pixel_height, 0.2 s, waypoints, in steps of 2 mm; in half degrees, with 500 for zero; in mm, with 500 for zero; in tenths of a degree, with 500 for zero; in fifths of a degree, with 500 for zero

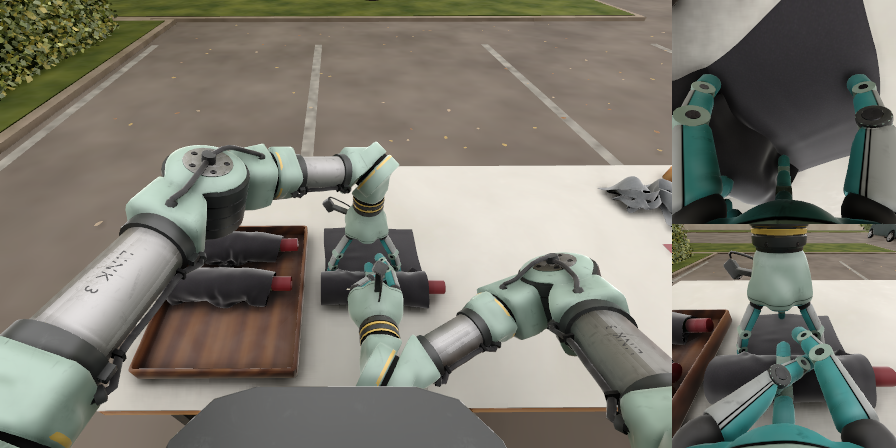R 66 487 373, 1 22 97, 87 49 -12, 29, tips 0 34 129, 13 13 155, -14 7 155. L 61 559 453, 0 100 0, 1 0 100, 142, tips 0 82 147, 71 -41 146, -71 -41 146. Base. Head 0 45. Camera 1396, 0 71 71, 100 0 0

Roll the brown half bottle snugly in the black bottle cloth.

R370268453500500500508t500500500i500500500m488507502 L362257419500500500500t500500500i500500500m500500500 B500500500 E500500
